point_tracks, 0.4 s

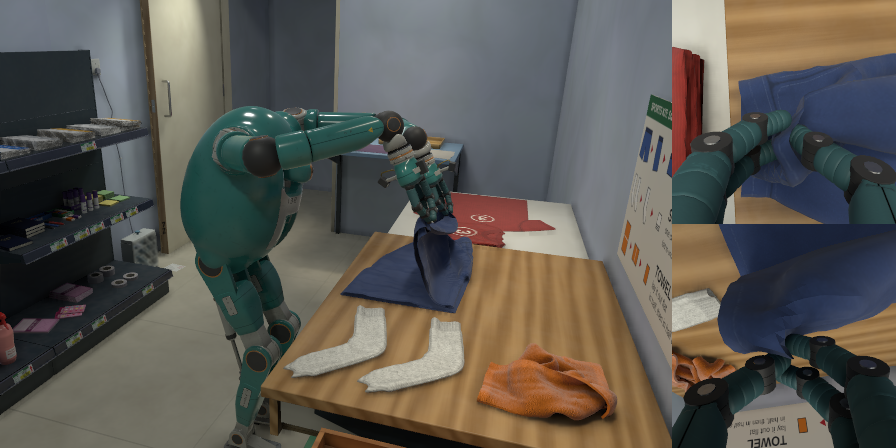R 220 -18 1299, 42 90 15, 43 -34 84, 0, tips 0 -4 145, 12 8 147, -12 -1 146. L 330 -42 1635, 42 90 14, -43 33 -84, 0, tips 0 11 146, 12 -3 147, -12 -6 145. Base. Camera 1476, 3 -94 -33
0: (407.1, 170.0, 1.282)
1: (425.9, 217.0, 1.291)
2: (428.3, 214.3, 1.308)
3: (0.000, -0.004, 0.145)
4: (0.012, 0.008, 0.147)
5: (-0.012, -0.001, 0.146)
10: (428.9, 172.7, 1.618)
11: (443.9, 210.0, 1.627)
12: (445.6, 207.9, 1.643)
13: (0.000, 0.011, 0.146)
14: (0.012, -0.003, 0.147)
15: (-0.012, -0.006, 0.145)
base: (0.000, 0.000, 0.000)

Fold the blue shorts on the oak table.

0: (407.8, 170.6, 1.280)
1: (426.5, 217.8, 1.290)
2: (428.8, 215.0, 1.306)
3: (0.000, 0.020, 0.130)
4: (0.012, -0.013, 0.137)
5: (-0.012, -0.019, 0.135)
10: (429.4, 173.1, 1.617)
11: (444.3, 210.4, 1.626)
12: (446.0, 208.3, 1.642)
13: (0.000, -0.016, 0.130)
14: (0.012, 0.019, 0.135)
15: (-0.012, 0.010, 0.137)
base: (0.001, 0.000, 0.000)
